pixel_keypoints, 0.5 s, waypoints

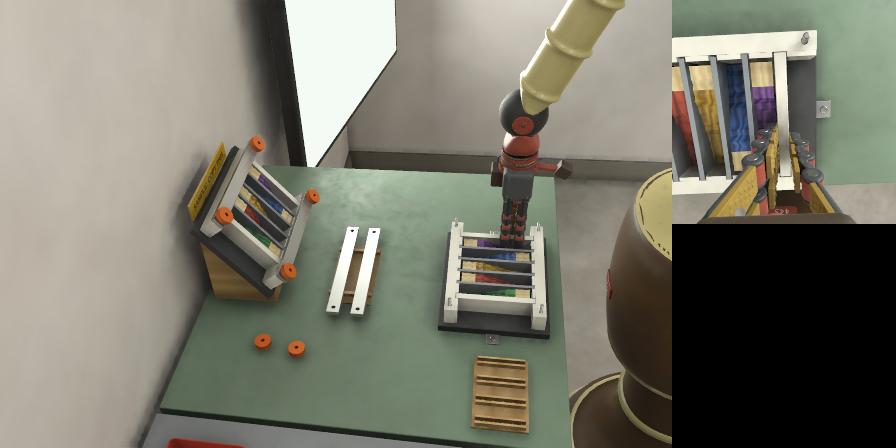R 341 21 1417, 8 75 65, 18 -65 73, 11. Base. Camera 1022, -8 -76 -65

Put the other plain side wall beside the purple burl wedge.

R678442500673525496673503504
